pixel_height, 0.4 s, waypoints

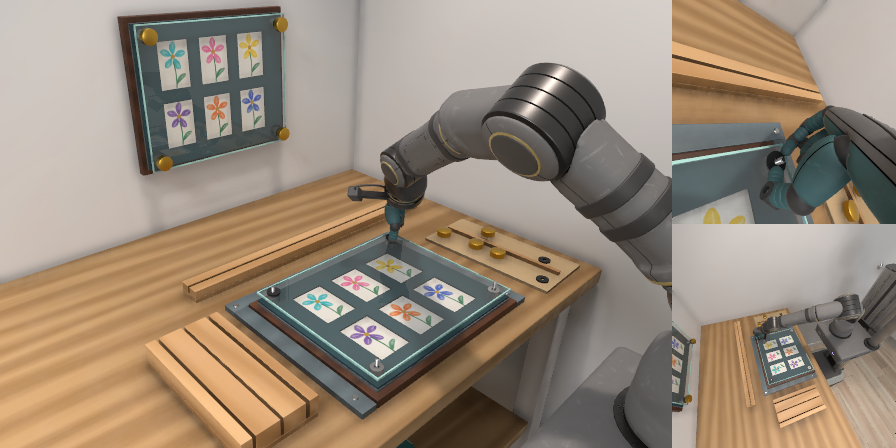R 114 476 883, 0 100 0, 15 0 99, 8, tips 15 23 90, 15 52 91, 5 37 54. Base. Camera 511, 1 45 89, 100 -2 0

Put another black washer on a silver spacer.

R397230051499505499507t499496500i499507500m500500506 B500500500
